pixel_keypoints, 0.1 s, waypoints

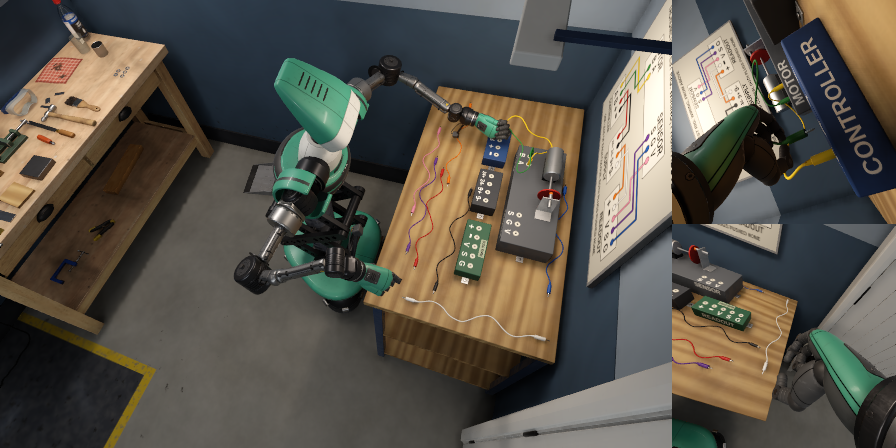R 142 154 1188, 23 17 96, 90 33 -28, 9, tips 17 30 106, 18 64 108, 6 43 74, -10 40 66, -22 39 59. L 678 -370 1559, 98 -13 13, -18 -80 58, 0, tips 18 -38 106, 19 -52 107, 7 -45 63, -10 -43 56, -22 -41 51. Base. Camera 1347, -11 -49 -86

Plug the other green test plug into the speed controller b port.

R542572500541572501552580499t500499500i499500500m500500500r500500500l501500499 L644363503670356503672361504t501494497i501504498m500500500r500501500l501501501 B500500500
